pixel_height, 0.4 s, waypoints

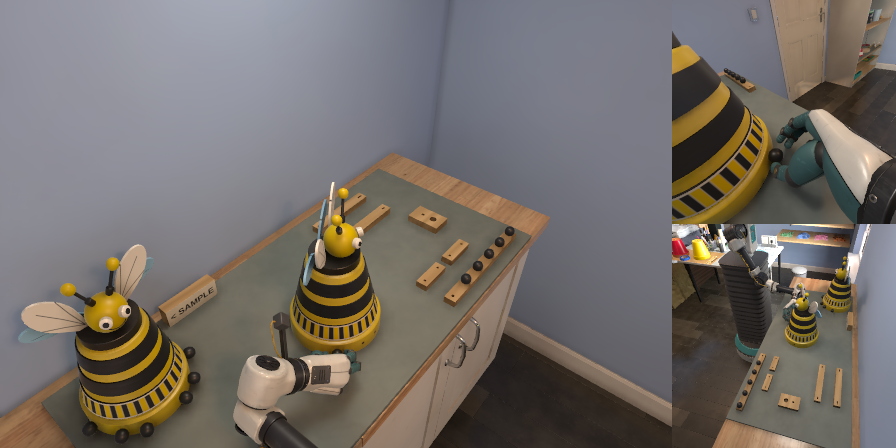R -7 878 636, 12 68 72, 99 -2 -15, 30, tips 14 23 124, 24 68 125, 5 68 125, -10 43 56, -22 41 51. Base. Camera 928, -1 63 77, 100 1 0

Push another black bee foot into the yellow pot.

R335357061500500500501t501501500i500501500m501502500r500498507l501498506 B500500500
